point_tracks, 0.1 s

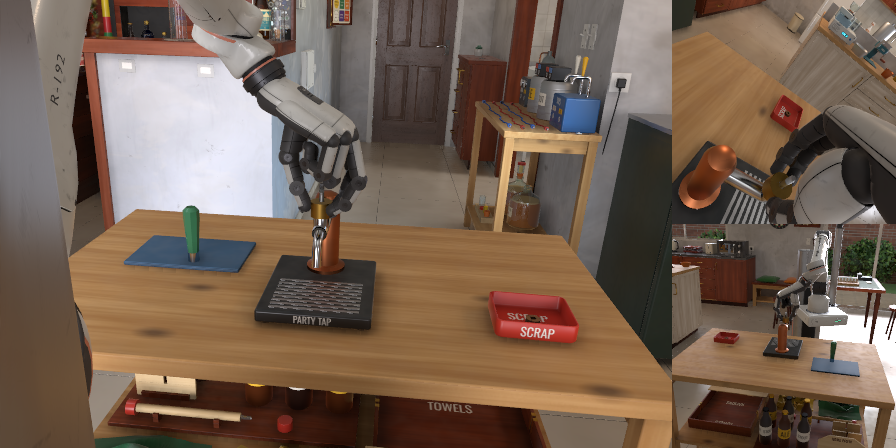R -25 -35 878, -3 94 35, 99 8 -14, 25, tips 20 44 176, 34 91 178, 8 88 177, -14 60 80, -31 59 72. Camera 443, 3 -94 -34
0: (320.8, 123.8, 0.836)
1: (305.3, 199.4, 0.881)
2: (333.3, 201.6, 0.875)
3: (0.020, 0.044, 0.176)
4: (0.034, 0.091, 0.178)
5: (0.008, 0.088, 0.177)
6: (-0.014, 0.060, 0.080)
7: (-0.031, 0.059, 0.072)

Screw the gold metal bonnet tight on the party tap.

0: (320.5, 122.7, 0.839)
1: (309.3, 198.4, 0.883)
2: (328.5, 200.6, 0.876)
3: (0.021, 0.044, 0.176)
4: (0.034, 0.092, 0.178)
5: (0.008, 0.088, 0.176)
6: (-0.014, 0.059, 0.080)
7: (-0.030, 0.059, 0.072)
